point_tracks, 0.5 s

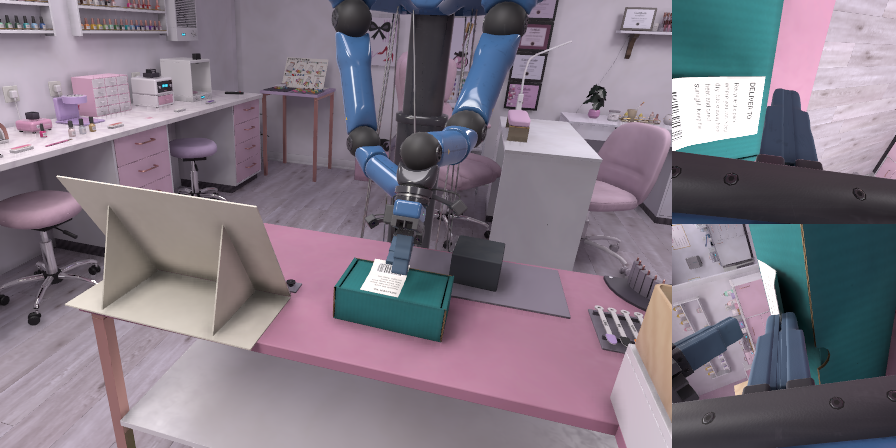R 123 80 999, -32 65 -69, 7 74 66, 0. L 121 83 879, -18 98 -4, -27 -8 -96, 0. Base. Camera 546, 4 -92 -39
0: (404.6, 224.0, 1.082)
1: (392.5, 257.2, 0.992)
2: (392.4, 263.7, 1.006)
10: (410.3, 204.3, 0.883)
11: (398.5, 267.0, 0.870)
12: (400.0, 266.9, 0.889)
base: (0.000, 0.000, 0.000)

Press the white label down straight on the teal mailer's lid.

0: (404.5, 223.7, 1.081)
1: (392.5, 254.2, 0.986)
2: (392.3, 266.0, 1.010)
10: (390.9, 223.4, 0.911)
11: (380.5, 284.4, 0.909)
12: (382.5, 283.0, 0.928)
